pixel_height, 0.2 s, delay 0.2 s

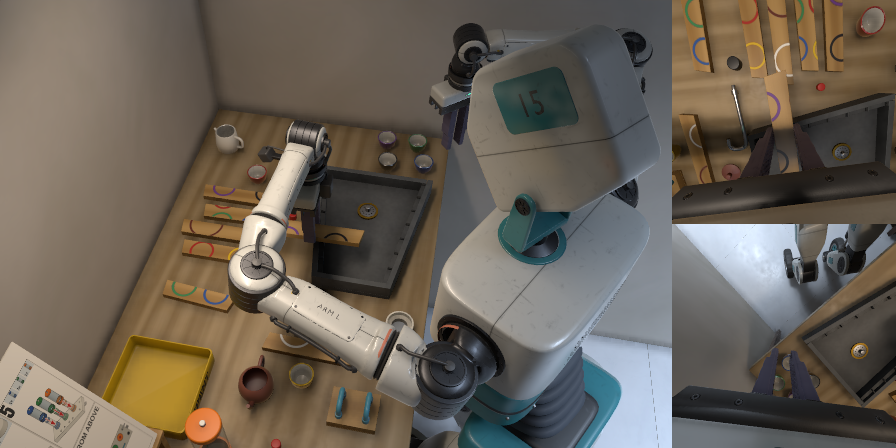R 257 1021 1066, 0 100 1, -88 0 -48, 21. L -57 1067 848, 0 100 0, 18 0 98, 35. Base. Camera 1159, 0 78 63, 100 1 0

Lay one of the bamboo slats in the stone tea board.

R452139139500500500500 L346206091500501500490 B500500500
